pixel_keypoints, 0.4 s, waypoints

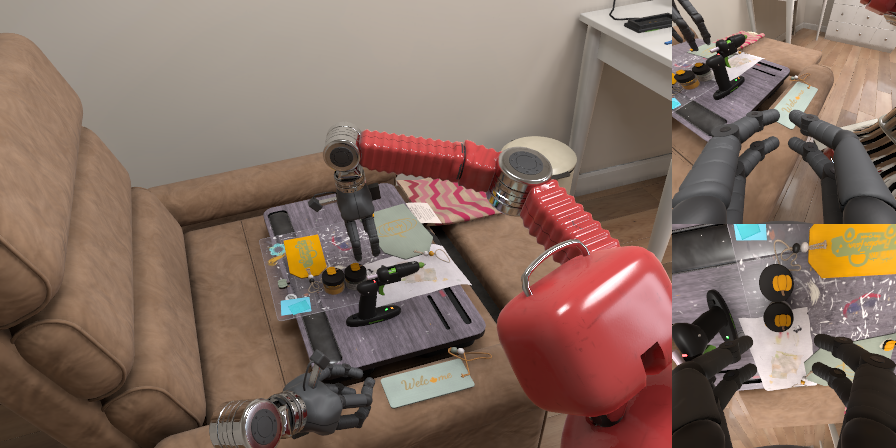R 57 38 1286, 18 78 60, -16 -58 80, 66, tips 18 -41 143, 18 41 143, -18 41 143, -18 -41 143. L 36 264 976, 65 -1 76, 70 38 -60, 9, tips 18 13 146, 18 -13 147, -18 -13 147, -18 13 147. Camera 990, -7 -79 -60

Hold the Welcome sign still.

R517471513530554516522521511i500500500m500500501r500500500 L470770500527750502515738499t500500500i500500500m500500500r500500500
